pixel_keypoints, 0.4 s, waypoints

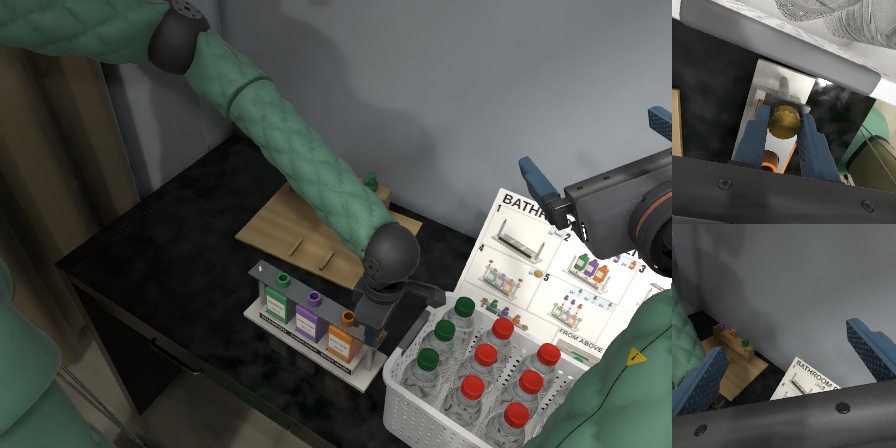R 239 -72 467, -4 -54 84, 91 -36 -19, 110. L 69 190 887, -5 71 70, -47 61 -64, 27. Base. Camera 896, 5 -71 -71

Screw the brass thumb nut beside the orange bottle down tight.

R832485500686423500827342500 L546597498532678494544640503 B500500500
